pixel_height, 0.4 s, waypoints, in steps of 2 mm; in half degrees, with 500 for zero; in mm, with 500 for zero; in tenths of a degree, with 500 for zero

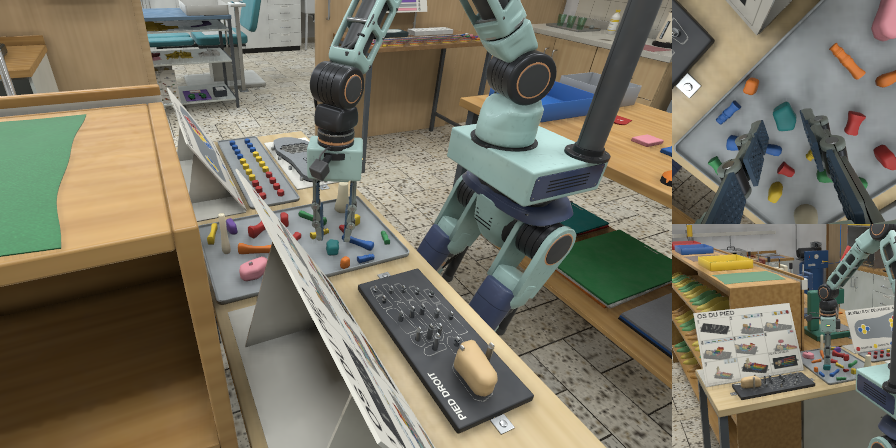R 8 469 693, 0 100 0, -100 0 6, 40. Base. Camera 1389, 1 55 83, 100 -3 0

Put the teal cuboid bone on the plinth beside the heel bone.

R332238447500501500500 B500500500
